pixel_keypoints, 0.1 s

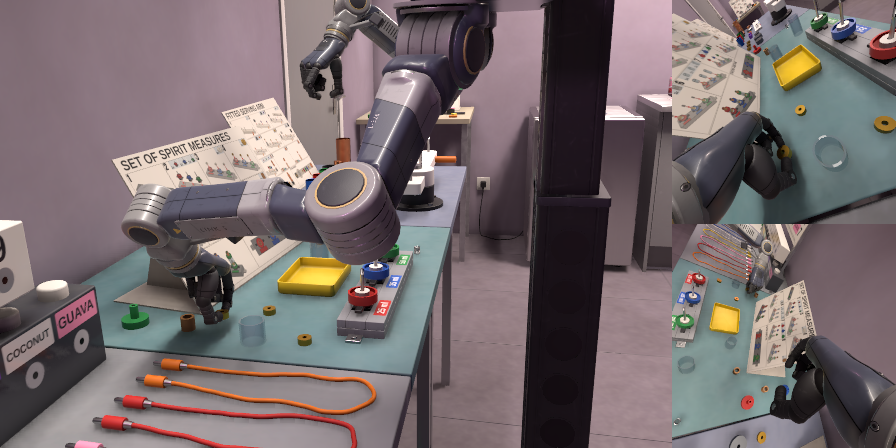R -25 -280 1424, 4 96 28, -71 22 -67, 17, tips 17 24 106, 17 70 107, 6 44 74, -10 40 66, -21 39 60. L -184 153 1009, 14 96 26, -19 28 -94, 7, tips 18 -31 107, 18 -62 109, 7 -44 63, -10 -42 57, -22 -41 51. Base. Camera 447, -4 -96 -28

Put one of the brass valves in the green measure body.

R486233500495314502481316498t500500500i501500500m500500500r500499499l500500500 L387517515398625517403618510t499496497i501508496m500500500r500499499l500499499 B500500500
